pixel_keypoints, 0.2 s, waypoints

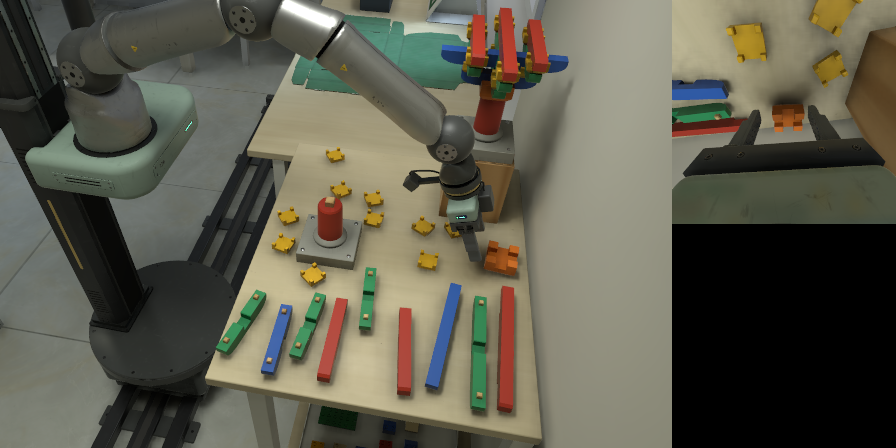R 259 29 992, 34 74 58, 26 -67 69, 68. Base. Camera 1524, 1 -71 -70

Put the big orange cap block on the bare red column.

R627448503645548497649498496 B500500500
